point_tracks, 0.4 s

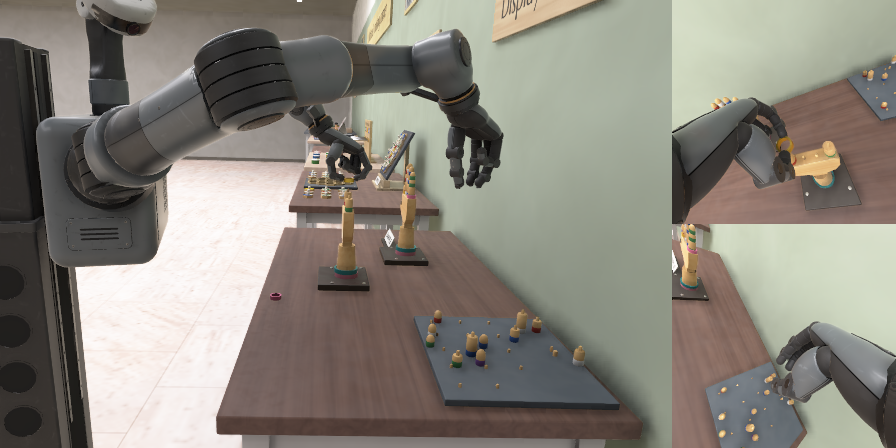R 232 -80 859, -3 97 24, 81 -12 58, 22, tips 17 27 123, 25 66 125, 6 66 124, -13 40 67. L 31 -102 1178, 3 100 3, -96 3 -27, 10, tips 17 -28 107, 25 -64 109, 6 -45 63, -14 -42 56. Base. Camera 1156, 3 -97 -23
0: (473.2, 107.9, 0.830)
1: (458.5, 178.4, 0.847)
2: (474.1, 177.0, 0.871)
3: (0.017, 0.027, 0.123)
4: (0.025, 0.066, 0.125)
5: (0.006, 0.066, 0.124)
6: (-0.013, 0.040, 0.067)
10: (346.6, 131.2, 1.174)
11: (342.0, 181.1, 1.174)
12: (353.7, 180.9, 1.182)
13: (0.017, -0.028, 0.107)
14: (0.025, -0.064, 0.109)
15: (0.006, -0.045, 0.063)
16: (-0.014, -0.042, 0.056)
base: (0.000, 0.000, 0.000)

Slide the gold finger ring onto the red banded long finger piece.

0: (473.2, 108.0, 0.830)
1: (458.5, 178.5, 0.847)
2: (474.2, 177.0, 0.871)
3: (0.017, 0.026, 0.123)
5: (0.006, 0.065, 0.124)
6: (-0.013, 0.040, 0.066)
10: (345.6, 136.4, 1.188)
11: (343.0, 185.6, 1.189)
12: (350.8, 185.5, 1.195)
13: (0.018, -0.033, 0.106)
14: (0.025, -0.058, 0.106)
15: (0.006, -0.044, 0.064)
16: (-0.013, -0.042, 0.057)
